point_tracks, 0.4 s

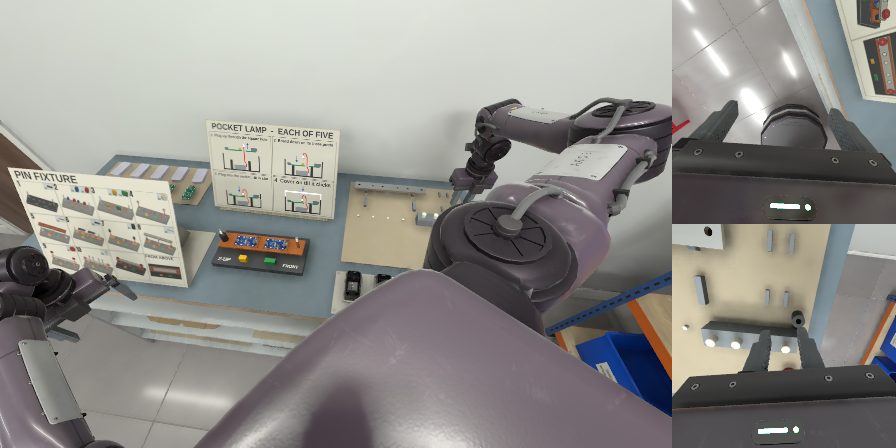R 393 -70 813, 0 62 78, 100 -5 5, 32. L -517 202 570, 0 62 79, 65 -60 47, 110. Base. Head -49 52. Camera 680, 0 -62 -79
0: (475.5, 171.3, 0.719)
1: (451.1, 201.2, 0.812)
2: (467.0, 200.4, 0.814)
10: (55.9, 291.9, 0.476)
11: (132.0, 292.7, 0.601)
12: (68.8, 337.6, 0.539)
base: (0.000, 0.000, 0.000)
head: (-0.864, 0.903)

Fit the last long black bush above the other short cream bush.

0: (479.1, 176.5, 0.738)
1: (455.0, 204.9, 0.832)
2: (470.7, 204.2, 0.834)
10: (55.8, 291.9, 0.476)
11: (131.9, 292.7, 0.601)
12: (68.7, 337.6, 0.539)
